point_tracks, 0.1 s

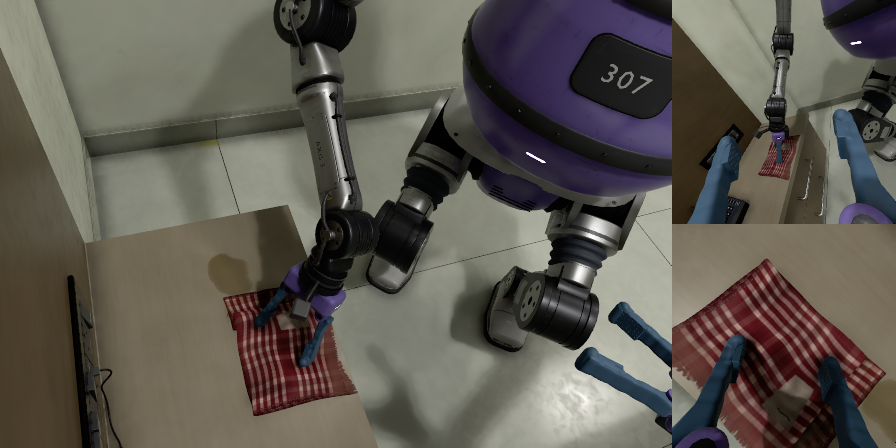R -79 178 837, -46 78 42, -76 -59 28, 80. L 304 127 593, -71 -56 43, 66 -31 68, 100. Camera 1209, 15 -58 -80
0: (318.5, 279.7, 0.787)
1: (308.5, 356.6, 0.823)
2: (262.1, 315.5, 0.851)
10: (715.4, 413.3, 0.541)
11: (622.2, 313.6, 0.634)
12: (589.0, 362.6, 0.552)

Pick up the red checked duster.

0: (317.8, 279.6, 0.789)
1: (308.4, 356.5, 0.825)
2: (262.2, 315.8, 0.854)
10: (715.3, 413.4, 0.541)
11: (622.1, 313.7, 0.634)
12: (588.8, 362.7, 0.552)
